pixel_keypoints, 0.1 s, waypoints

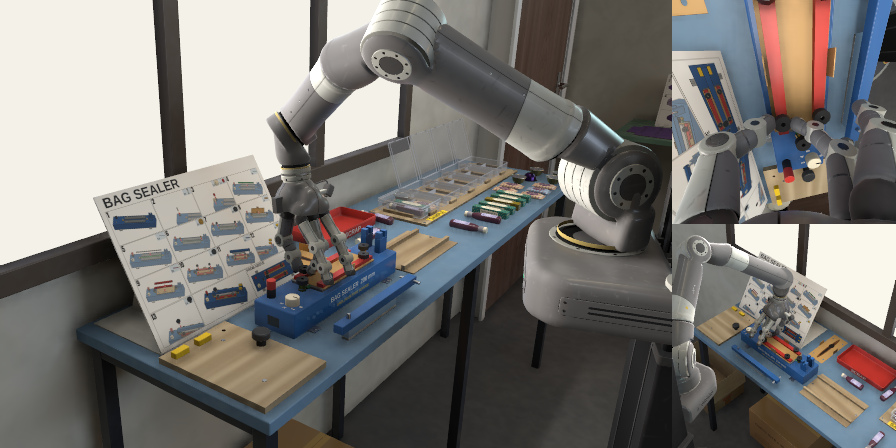R -64 82 1297, 8 97 24, 72 11 -68, 18, tips 0 -23 176, 30 97 175, 0 19 178, -30 95 176. Base. Camera 595, 3 -94 -34

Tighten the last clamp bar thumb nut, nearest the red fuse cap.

R463472500461555502475560499t500497500i500501499m500502500r500500501 B500500500
